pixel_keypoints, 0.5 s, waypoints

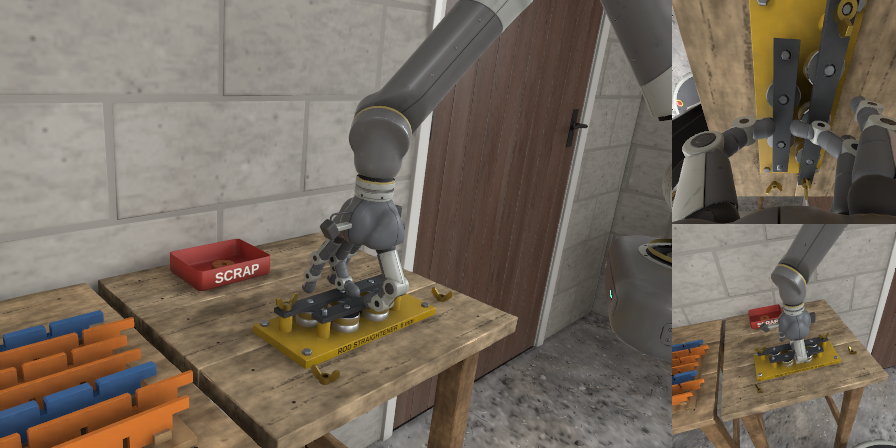R 41 123 897, -9 94 32, -67 -29 68, 17, tips 0 -23 159, 30 95 176, 0 18 161, -30 98 175. Base. Camera 436, 7 -95 -30

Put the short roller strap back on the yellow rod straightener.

R532506499533618498515603502t500497500i500500500m500503500r500500500
